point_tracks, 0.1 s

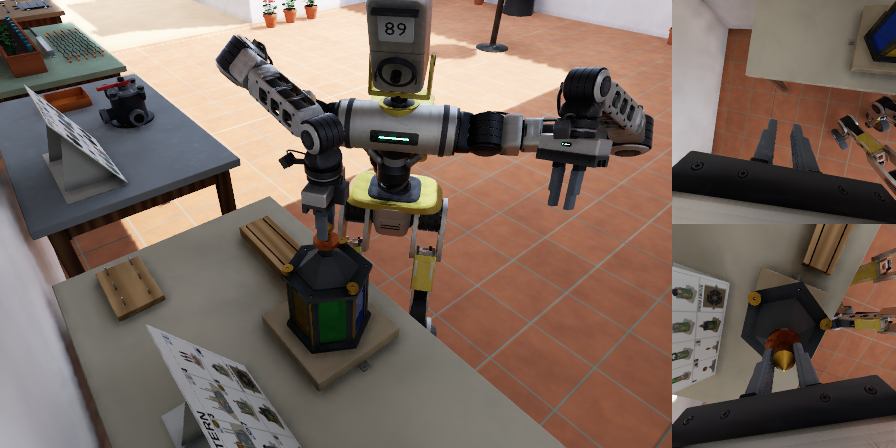R -20 10 887, 2 79 61, 34 -58 74, 27. L 424 -42 831, -7 96 27, -55 -26 79, 20. Base. Camera 873, -1 -79 -62
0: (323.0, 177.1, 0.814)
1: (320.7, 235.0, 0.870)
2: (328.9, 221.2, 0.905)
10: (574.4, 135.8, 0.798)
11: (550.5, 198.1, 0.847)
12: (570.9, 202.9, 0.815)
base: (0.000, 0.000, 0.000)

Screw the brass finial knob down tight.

0: (323.0, 177.0, 0.813)
1: (322.9, 230.9, 0.880)
2: (326.8, 225.1, 0.895)
10: (574.4, 135.8, 0.798)
11: (550.4, 198.1, 0.846)
12: (570.9, 202.9, 0.814)
